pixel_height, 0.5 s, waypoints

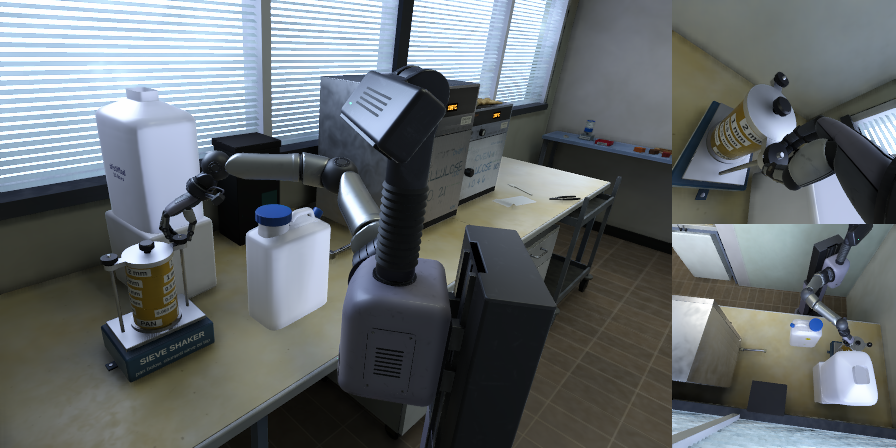R -357 482 940, -1 100 0, -96 -1 -28, 25, tips 15 21 104, 13 59 105, 2 57 105, -11 51 102. Base. Camera 769, 2 41 91, 100 -5 0

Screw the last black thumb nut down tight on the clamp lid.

R179236288500567500485t504540479i504473489m502486494r500500500 B500500500
